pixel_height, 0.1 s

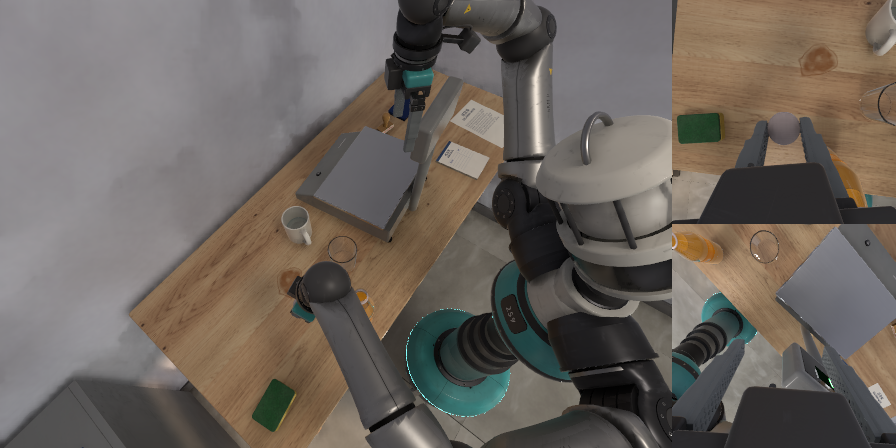R 101 450 458, 0 100 0, -12 0 99, 80. L -108 668 190, -30 94 15, 45 0 89, 31. Camera 893, -5 87 49, 100 6 0

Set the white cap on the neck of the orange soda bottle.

R402126443 L317296256501504499492
